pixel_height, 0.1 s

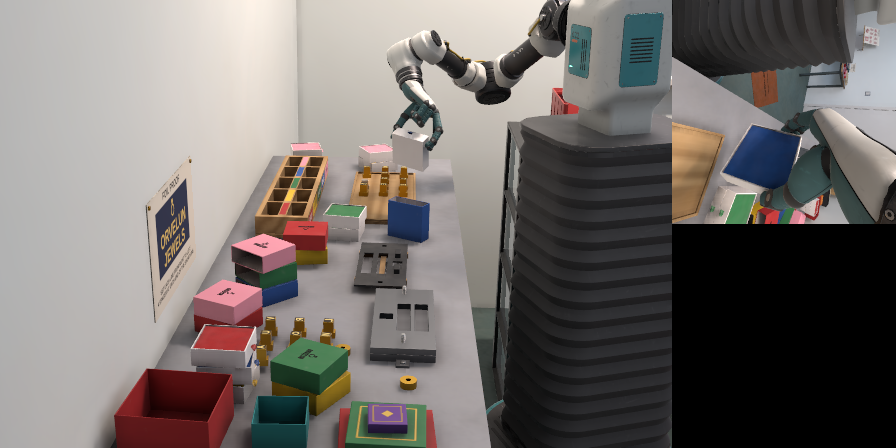R 183 536 2098, -40 79 -46, 84 12 -53, 80, tips 15 0 124, 23 94 125, 6 94 125, -10 43 56, -22 42 51. Base. Camera 738, 0 34 94, 100 0 0

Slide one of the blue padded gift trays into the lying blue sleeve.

R412139203501500500485t500515501i500492501m500493500r500500500l500500500 B517546500
